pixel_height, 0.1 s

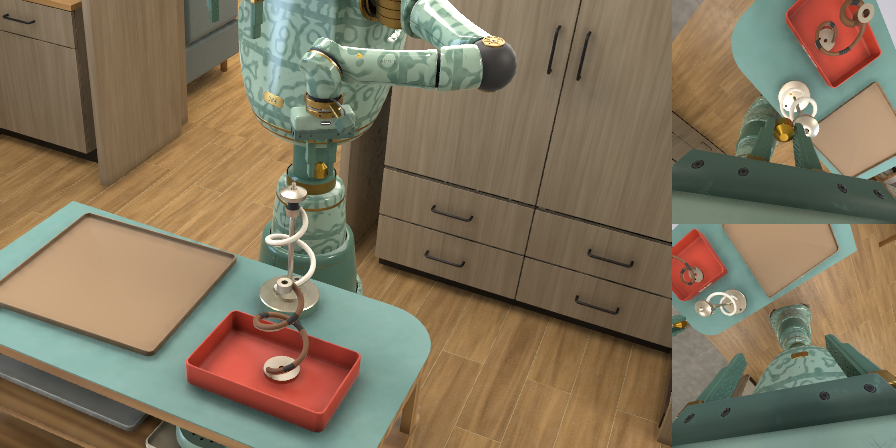R -166 590 1632, 0 100 0, -75 0 66, 110. L 18 778 1396, 1 100 0, -97 1 -23, 25. Base. Camera 1108, 3 54 84, 100 -6 0

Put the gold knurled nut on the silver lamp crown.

R233023518 L302164332500498501489
